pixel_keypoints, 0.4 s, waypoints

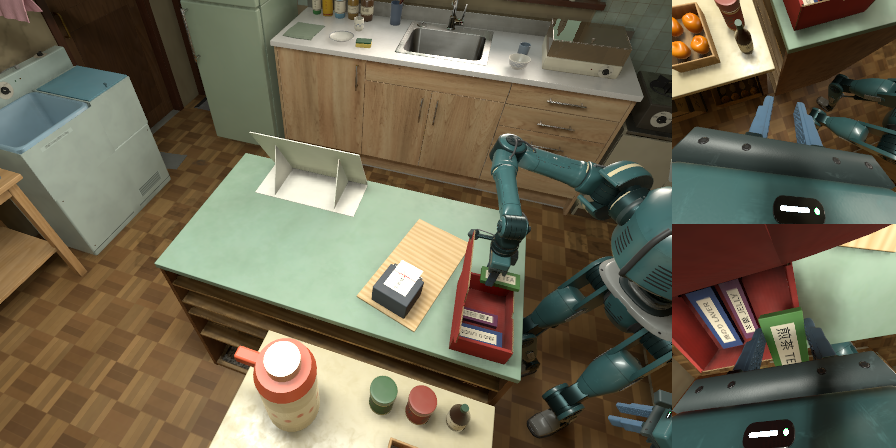R 461 150 1165, 1 67 74, 31 -70 64, 54. L 624 419 856, -36 24 90, 76 -49 44, 30. Base. Camera 1945, -1 -67 -74

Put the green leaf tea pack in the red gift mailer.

R657548499644597501646572497 L843801500786771500776794500 B500500500
